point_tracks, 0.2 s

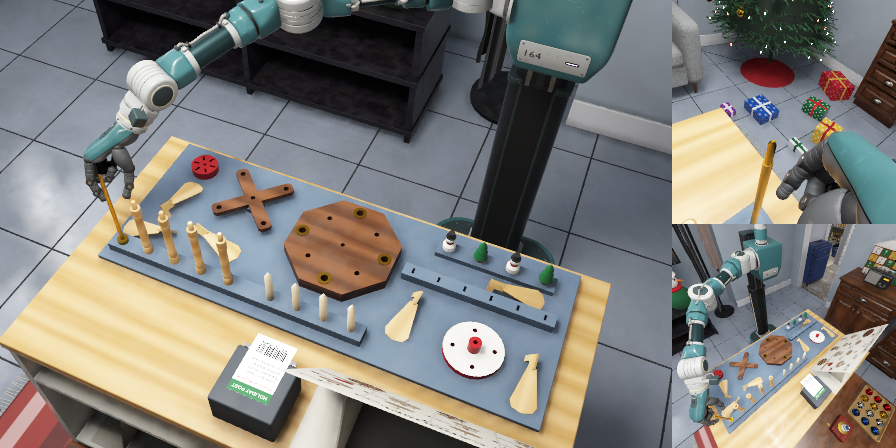R -421 -58 1333, 6 89 45, -99 11 -9, 16, tips 15 25 124, 16 67 125, 6 43 74, -10 40 66, -21 39 60. Base. Camera 1948, 1 -63 -78
0: (99.5, 132.4, 1.278)
1: (122.3, 191.4, 1.335)
2: (103.0, 193.4, 1.331)
3: (0.015, 0.025, 0.124)
4: (0.016, 0.067, 0.125)
5: (0.006, 0.043, 0.074)
6: (-0.010, 0.040, 0.066)
7: (-0.021, 0.039, 0.060)
base: (0.000, 0.000, 0.000)

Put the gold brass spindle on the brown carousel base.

0: (99.4, 133.8, 1.279)
1: (120.3, 193.2, 1.335)
2: (103.0, 194.6, 1.332)
3: (0.015, 0.028, 0.124)
4: (0.016, 0.064, 0.125)
6: (-0.010, 0.041, 0.066)
